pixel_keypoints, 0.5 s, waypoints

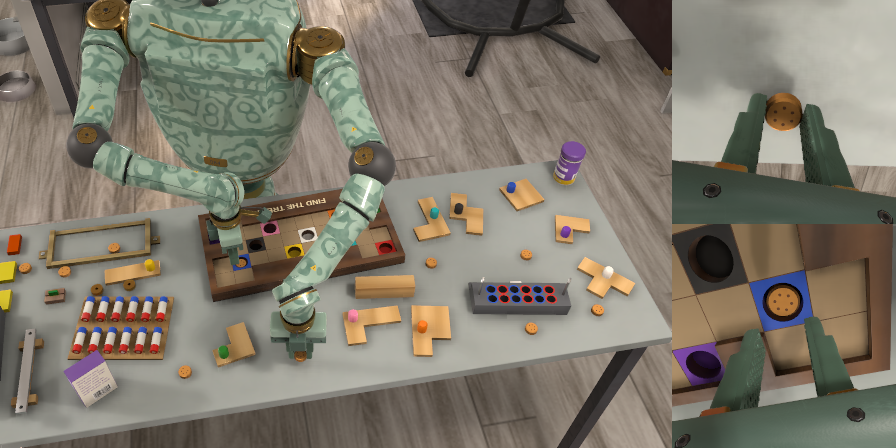R -240 68 1608, 0 64 76, 25 74 -62, 31. L -75 271 1462, 0 66 75, 100 1 -1, 27. Base. Camera 2195, 1 -65 -76

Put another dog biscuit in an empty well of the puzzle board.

R340482489347519491350547488 L458571534470619532452619532 B500500500
